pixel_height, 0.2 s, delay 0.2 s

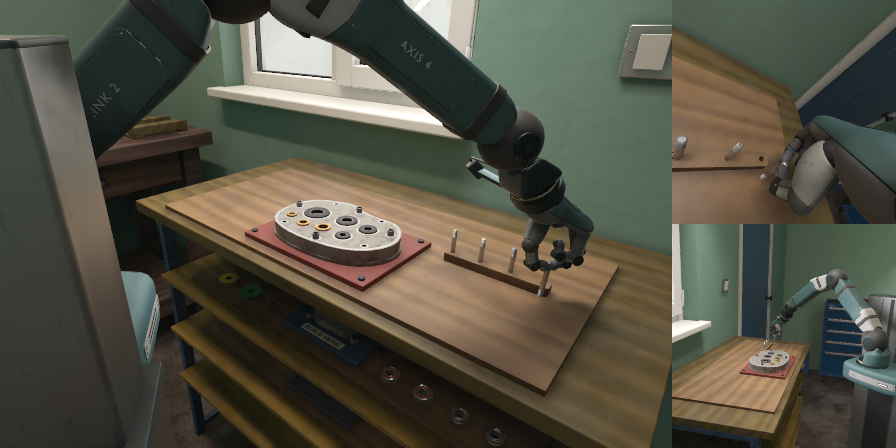R 318 327 552, 0 100 0, 98 0 18, 0, tips 17 35 106, 19 54 108, 6 44 66. Base. Camera 385, 0 41 91, 100 -1 0

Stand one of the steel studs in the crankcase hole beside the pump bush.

R547255085500499500501t500503499i500497498m500500498 B500500500
